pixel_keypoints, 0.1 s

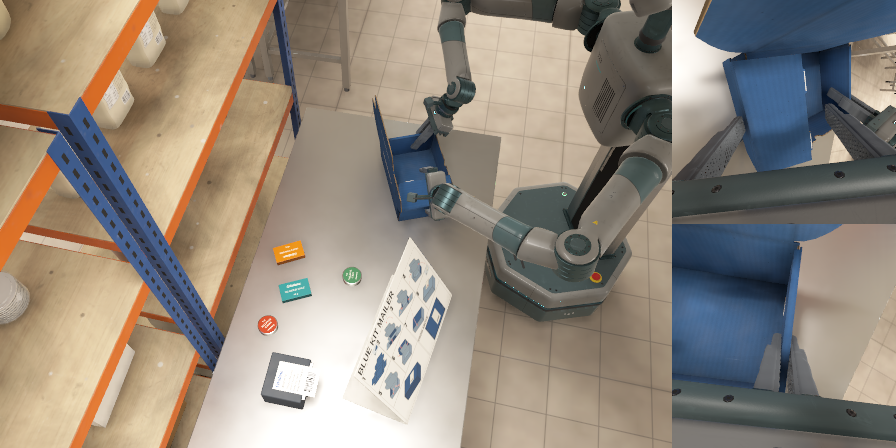R 265 -271 1997, -45 53 72, -17 -84 51, 9. L 276 -102 1802, -7 -15 99, -16 -98 -15, 115. Base. Camera 1626, -5 -51 -86

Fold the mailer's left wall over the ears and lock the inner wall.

R597346503578384504576378502 L598463504586421499591480506 B500500500
